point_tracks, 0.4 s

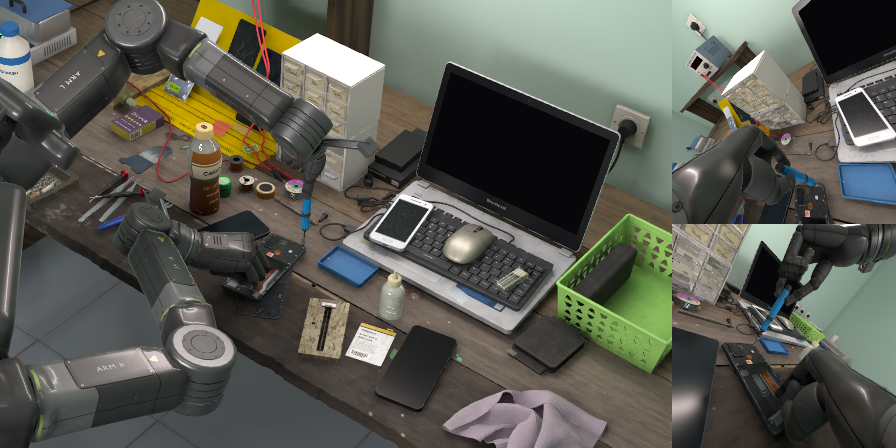R -138 90 1849, 33 64 69, 93 -35 -13, 0, tips 21 44 80, 17 48 125, 6 44 75, -10 40 66, -22 39 60. L -45 -62 1854, -11 74 67, -12 66 -75, 3, tips 15 -34 124, 16 -58 126, 7 -45 62, -10 -43 56, -22 -42 51. Camera 1264, 7 -77 -63
0: (221.9, 231.5, 1.766)
1: (245.8, 279.6, 1.850)
2: (256.9, 275.4, 1.848)
3: (0.021, 0.044, 0.080)
4: (0.017, 0.048, 0.125)
5: (0.006, 0.044, 0.075)
6: (-0.010, 0.040, 0.066)
7: (-0.022, 0.039, 0.060)
10: (315.2, 128.2, 1.774)
11: (307.0, 190.2, 1.845)
12: (308.9, 181.4, 1.862)
13: (0.015, -0.034, 0.124)
14: (0.016, -0.058, 0.126)
15: (0.007, -0.045, 0.062)
16: (-0.010, -0.043, 0.056)
17: (-0.022, -0.042, 0.051)

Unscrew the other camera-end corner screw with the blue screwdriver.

0: (221.8, 231.6, 1.765)
1: (245.7, 279.6, 1.850)
2: (256.8, 275.5, 1.847)
10: (314.9, 126.7, 1.768)
11: (305.8, 187.4, 1.842)
12: (310.8, 180.6, 1.856)
13: (0.016, -0.047, 0.120)
14: (0.018, -0.044, 0.120)
15: (0.006, -0.045, 0.063)
16: (-0.011, -0.044, 0.055)
